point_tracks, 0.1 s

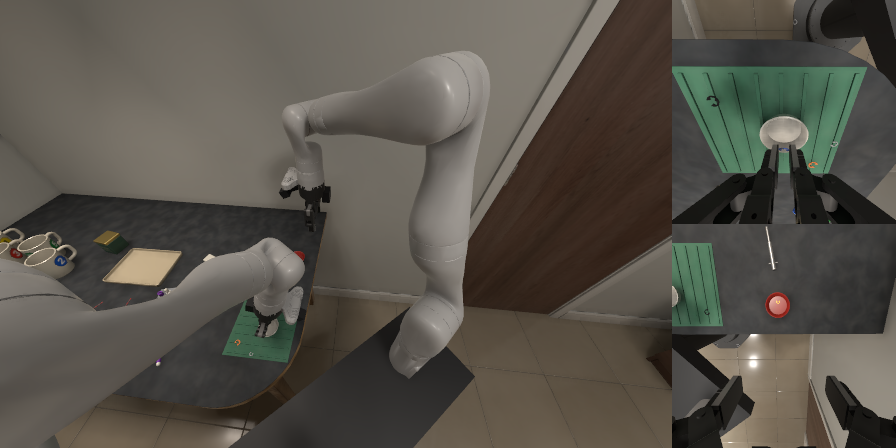R -69 -18 725, 0 71 70, 11 -70 71, 85. L -202 277 642, -29 65 70, -10 70 -70, 11. Camera 709, 0 -71 -70
0: (310.7, 187.0, 0.641)
1: (310.5, 229.2, 0.688)
2: (316.3, 207.0, 0.763)
10: (268.3, 302.6, 0.558)
11: (262.9, 325.3, 0.631)
12: (266.4, 314.2, 0.653)

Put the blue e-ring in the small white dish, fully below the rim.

0: (310.7, 187.0, 0.641)
1: (310.5, 229.1, 0.689)
2: (316.3, 207.0, 0.763)
10: (268.6, 303.3, 0.561)
11: (263.3, 325.6, 0.634)
12: (266.7, 315.1, 0.656)
